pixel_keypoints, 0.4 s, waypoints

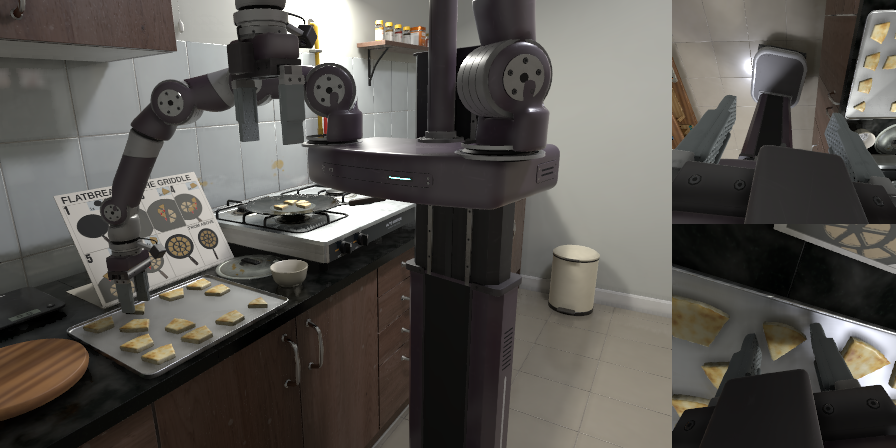R -469 182 1062, 4 96 26, 14 -27 95, 53. L -91 -123 620, 4 96 26, -67 -17 72, 94. Base. Camera 464, -4 -96 -26

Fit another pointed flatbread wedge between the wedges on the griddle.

R293547502292629502310609502 L427225501412363500460366501 B500500500
